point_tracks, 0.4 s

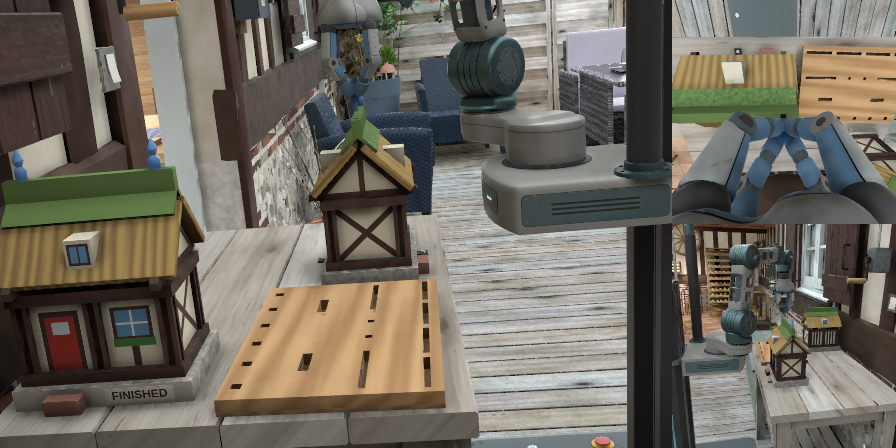R 30 -230 1309, 7 97 22, -76 20 -62, 5, tips 0 -12 156, 12 0 157, 0 12 157, -12 0 156. Base. Camera 460, -10 -96 -25
0: (347.9, 10.5, 1.282)
1: (358.5, 84.3, 1.317)
2: (347.2, 85.7, 1.301)
3: (0.000, -0.012, 0.156)
4: (0.012, 0.000, 0.157)
5: (0.000, 0.012, 0.157)
6: (-0.012, 0.000, 0.156)
base: (0.000, 0.000, 0.000)

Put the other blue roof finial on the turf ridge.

0: (349.0, 18.5, 1.284)
1: (357.9, 92.0, 1.318)
2: (349.0, 93.2, 1.306)
3: (0.000, -0.003, 0.152)
4: (-0.003, 0.000, 0.148)
5: (0.000, -0.002, 0.149)
6: (0.001, 0.000, 0.149)
